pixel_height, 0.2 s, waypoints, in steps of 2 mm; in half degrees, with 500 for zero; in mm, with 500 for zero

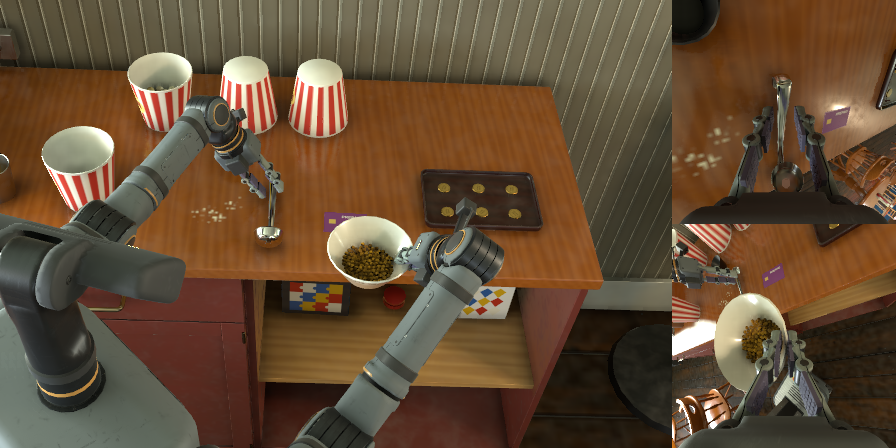R 165 1033 862, -28 76 59, 84 49 -22, 6. L -84 1185 1173, 47 88 9, 88 -47 -1, 28. Camera 2125, 3 74 67, 100 -4 0

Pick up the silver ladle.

R407259546500500500494 L270188465501500500500
